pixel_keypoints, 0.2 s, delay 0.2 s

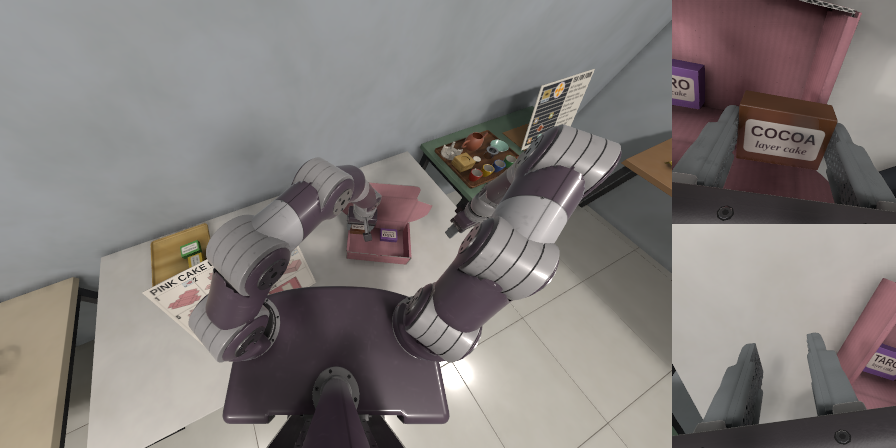R 417 25 784, -1 46 89, -91 37 -20, 38. L 89 10 853, -1 38 93, -100 -8 3, 68. Base. Head 0 60. Camera 867, 0 -50 -87

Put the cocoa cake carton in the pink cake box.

L536486509522504509542507507 B500500500
